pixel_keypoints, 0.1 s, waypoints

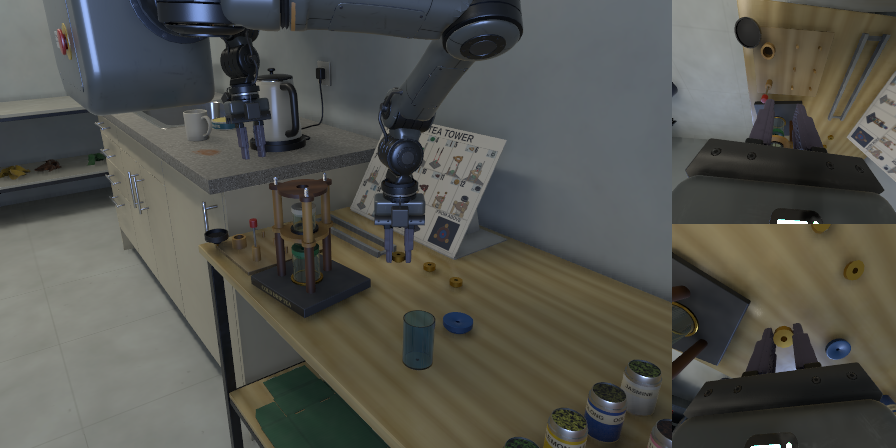R 125 61 1040, 3 92 39, 100 0 -9, 27. L -194 -167 1228, 11 97 23, 88 -20 43, 28. Base. Camera 1312, -2 -93 -38

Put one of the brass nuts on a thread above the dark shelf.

R551426497540512494561511499 L411315499427391500407395500 B500500500
